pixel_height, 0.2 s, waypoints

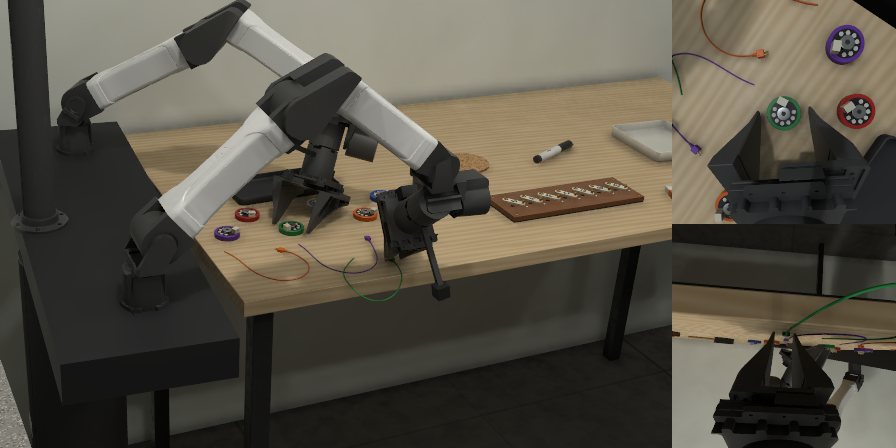R 146 852 1679, -29 63 72, -93 1 -38, 25. L -31 851 1785, -21 88 -42, -89 0 45, 65. Camera 865, 2 43 90, 100 -5 0

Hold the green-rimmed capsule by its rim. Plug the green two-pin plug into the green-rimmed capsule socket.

R394254013500500500491 L291222014500500500489
